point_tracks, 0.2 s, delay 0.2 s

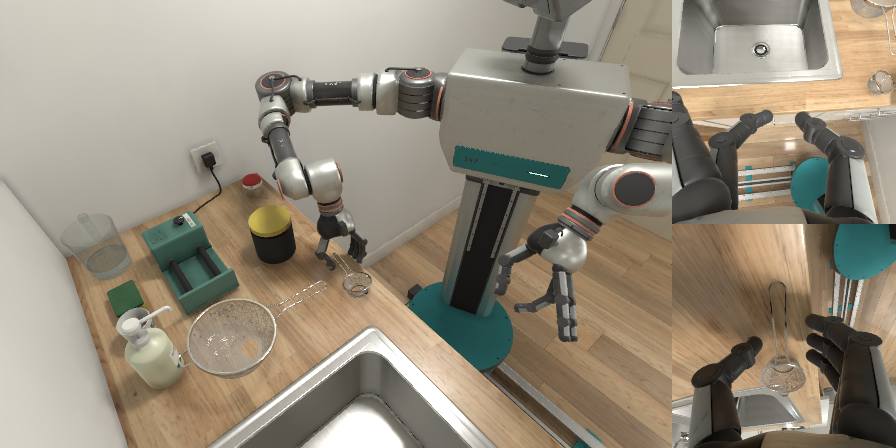R 19 90 974, 20 84 51, 88 -38 29, 49, tips 0 -34 145, 23 32 147, 0 33 147, -23 33 147. L 314 128 673, -54 79 29, -50 -58 65, 24, tips 0 22 145, 23 -102 129, 0 -20 147, -23 -103 129. Base. Camera 769, -5 -73 -68
0: (332.9, 218.5, 0.914)
1: (330.5, 263.5, 0.964)
2: (354.0, 252.5, 0.984)
3: (0.000, -0.034, 0.145)
4: (0.023, 0.032, 0.147)
5: (0.000, 0.033, 0.147)
6: (-0.023, 0.033, 0.147)
10: (559.8, 242.7, 0.639)
11: (502.0, 286.5, 0.688)
12: (521.9, 303.9, 0.659)
13: (0.000, 0.022, 0.145)
14: (0.023, -0.102, 0.129)
15: (0.000, -0.020, 0.147)
16: (-0.023, -0.103, 0.129)
base: (0.000, 0.000, 0.000)

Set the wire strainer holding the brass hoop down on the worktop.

0: (341.4, 192.5, 0.879)
1: (332.0, 242.5, 0.918)
2: (360.4, 232.5, 0.948)
3: (0.000, -0.040, 0.145)
4: (0.023, 0.038, 0.147)
5: (0.000, 0.038, 0.147)
6: (-0.023, 0.038, 0.147)
10: (560.0, 242.5, 0.639)
11: (502.2, 286.4, 0.688)
12: (522.1, 303.7, 0.659)
13: (0.000, 0.021, 0.145)
14: (0.023, -0.103, 0.129)
